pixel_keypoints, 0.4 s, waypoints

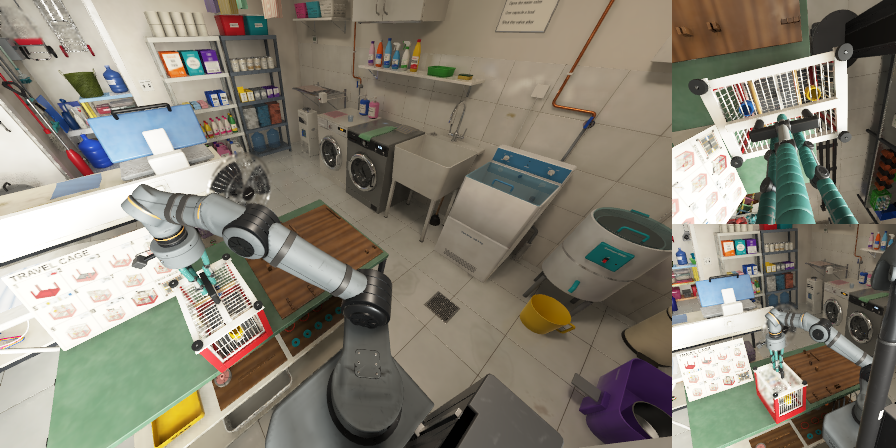R -394 182 675, 0 75 66, 95 21 -24, 27. Base. Camera 847, 0 -75 -66

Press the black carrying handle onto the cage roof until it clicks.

R353552507367589501373592511 B500500500
